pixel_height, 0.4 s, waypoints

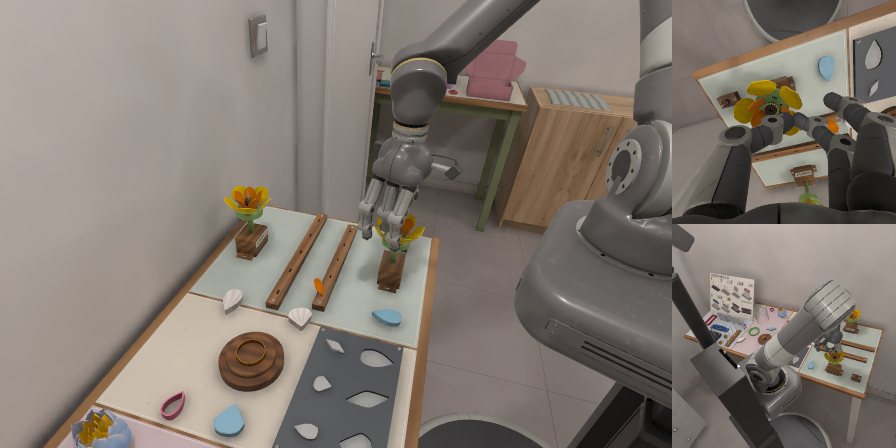R 141 437 654, 1 100 0, -58 0 -82, 0, tips 0 2 170, 30 60 178, 0 20 177, -30 60 178. Camera 602, 3 57 82, 100 -5 0

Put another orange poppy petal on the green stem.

R395222160500500500500t500509494i500500500m500488496r500499500
